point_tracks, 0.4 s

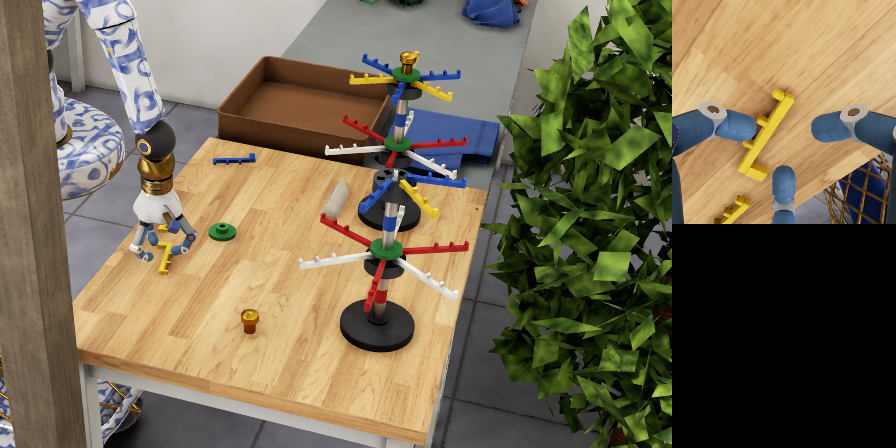R -347 56 1864, -7 83 55, -100 -7 -2, 44, tips 0 -30 133, 26 15 133, -25 15 132. Base. Camera 1132, 7 -83 -55
0: (156.6, 199.8, 1.799)
1: (174.5, 252.8, 1.865)
2: (142.1, 250.4, 1.863)
3: (0.000, -0.030, 0.133)
4: (0.026, 0.015, 0.133)
5: (-0.025, 0.015, 0.132)
base: (0.000, 0.000, 0.000)

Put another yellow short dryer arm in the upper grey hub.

0: (156.7, 215.6, 1.818)
1: (171.5, 267.6, 1.883)
2: (145.7, 265.8, 1.882)
3: (0.000, -0.026, 0.132)
4: (0.021, 0.012, 0.132)
5: (-0.021, 0.012, 0.131)
